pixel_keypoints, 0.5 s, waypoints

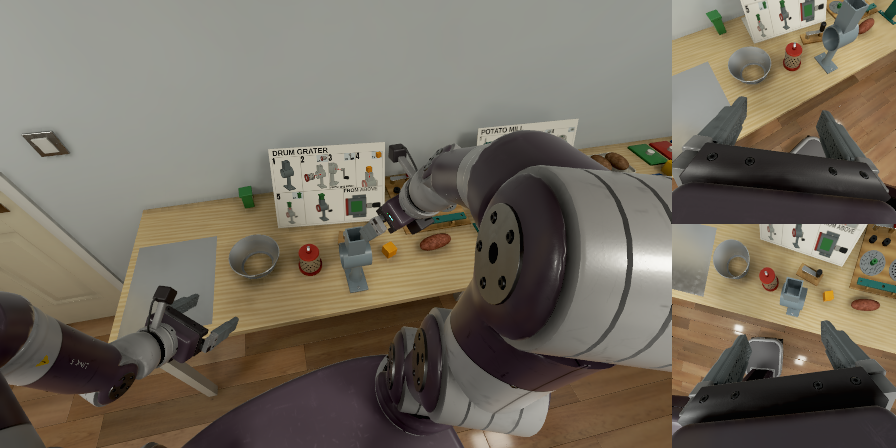R 103 -4 616, -24 28 93, 82 -46 35, 94. L -260 187 639, 28 -10 95, 89 41 -22, 94. Base. Camera 934, 0 -63 -77

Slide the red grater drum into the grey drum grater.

R578465501 L329671501 B633482486
